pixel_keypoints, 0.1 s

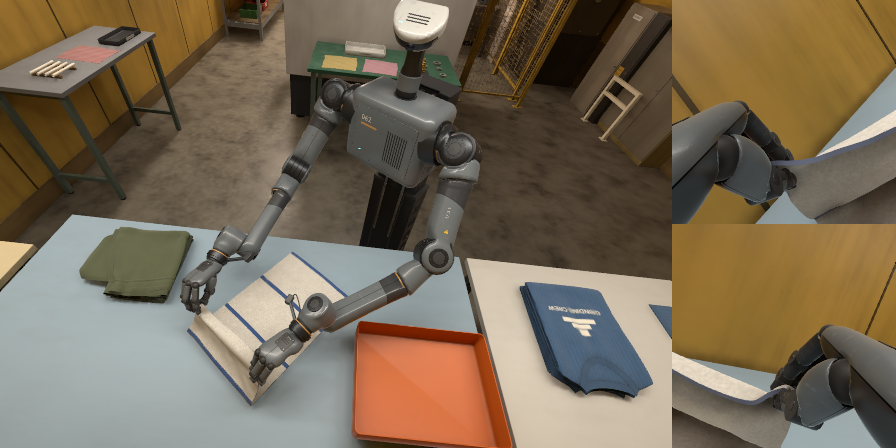R -394 242 876, -14 99 10, -47 2 -88, 0, tips 16 43 122, 24 55 125, 6 55 124, -13 49 121. L -203 376 773, -51 81 30, 47 -2 88, 0, tips 15 -40 123, 24 -50 125, 6 -53 126, -13 -47 121. Base. Camera 959, 8 -67 -74

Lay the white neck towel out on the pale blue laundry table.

R374562525372620522367623522t506532482i498478489m500489495r500500500 L447665530428712524423716524t508463479i498524487m500515492r500500500 B500500500
